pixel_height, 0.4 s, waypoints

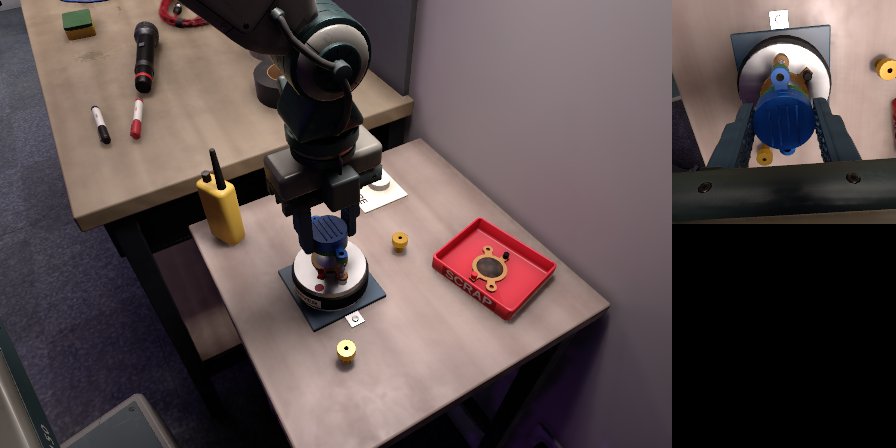R -20 410 375, 0 100 0, 87 0 48, 44. Base. Camera 511, -2 73 69, 100 2 0

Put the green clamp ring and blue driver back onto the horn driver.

R327236094500500500491
